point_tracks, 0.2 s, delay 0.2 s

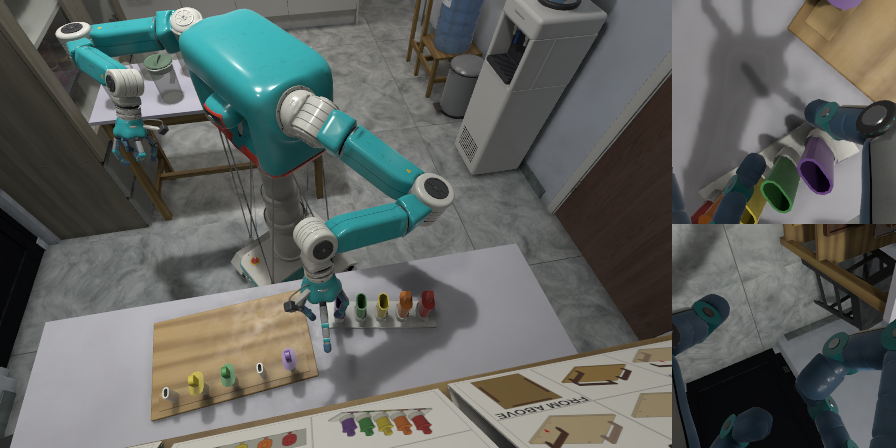R -577 -182 1027, -17 84 52, -68 28 -68, 57, tips 0 -50 123, 19 0 91, 0 20 123, -19 0 91. L -25 203 801, 7 81 58, -99 11 -4, 39, tips 0 26 123, 96 0 108, 0 -26 123, -94 0 110. Base. Camera 1732, 0 -57 -82
0: (128.7, 118.3, 0.965)
1: (147.8, 157.7, 1.053)
2: (119.4, 161.9, 1.001)
3: (0.000, -0.050, 0.123)
4: (0.019, 0.000, 0.091)
5: (0.000, 0.020, 0.123)
6: (-0.019, 0.000, 0.091)
10: (318.8, 274.9, 0.731)
11: (310.7, 315.3, 0.800)
12: (336.9, 312.2, 0.802)
13: (0.000, 0.026, 0.123)
14: (0.096, 0.000, 0.108)
15: (0.000, -0.026, 0.123)
16: (-0.094, 0.000, 0.110)
base: (0.000, 0.000, 0.000)

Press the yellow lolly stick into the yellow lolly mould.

0: (128.7, 118.4, 0.965)
1: (147.9, 157.8, 1.053)
2: (119.4, 162.0, 1.001)
10: (271.7, 288.1, 0.712)
11: (267.7, 328.6, 0.780)
12: (294.7, 324.4, 0.784)
16: (-0.097, 0.000, 0.108)
